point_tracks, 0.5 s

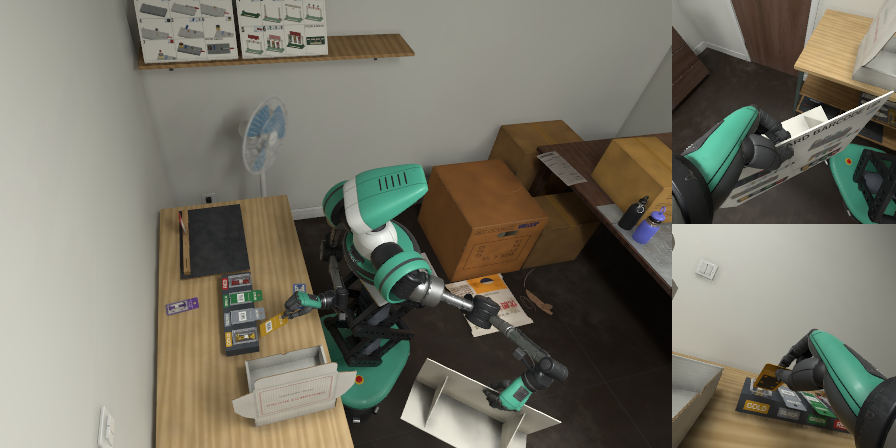R -183 338 1633, -81 59 3, -49 -64 -59, 0, tips 15 43 124, 17 53 125, 7 44 69, -10 41 61, -22 40 55. L 477 522 1396, -35 23 91, 54 -75 39, 0, tips 16 -39 124, 23 -52 125, 4 -52 125, -12 -51 122, -27 -48 109. Base. Camera 1553, 7 -70 -71
0: (311.2, 296.4, 1.630)
1: (286.3, 317.0, 1.639)
2: (283.2, 314.1, 1.627)
3: (0.015, 0.043, 0.124)
4: (0.017, 0.053, 0.125)
5: (0.007, 0.044, 0.069)
6: (-0.010, 0.041, 0.061)
7: (-0.022, 0.040, 0.055)
10: (515.4, 395.1, 1.287)
11: (489.2, 387.4, 1.400)
12: (486.6, 393.1, 1.392)
13: (0.016, -0.039, 0.124)
14: (0.023, -0.052, 0.125)
15: (0.004, -0.052, 0.125)
16: (-0.012, -0.051, 0.122)
17: (-0.027, -0.048, 0.109)
base: (0.000, 0.000, 0.000)

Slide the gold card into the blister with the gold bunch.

0: (307.9, 299.2, 1.637)
1: (283.1, 319.7, 1.647)
2: (280.0, 316.9, 1.635)
3: (0.016, 0.048, 0.123)
4: (0.018, 0.049, 0.124)
7: (-0.021, 0.040, 0.056)
10: (515.5, 395.0, 1.286)
11: (489.3, 387.3, 1.399)
12: (486.7, 393.0, 1.391)
13: (0.018, -0.067, 0.112)
14: (0.019, -0.033, 0.116)
15: (0.005, -0.050, 0.124)
16: (-0.012, -0.049, 0.121)
17: (-0.026, -0.046, 0.108)
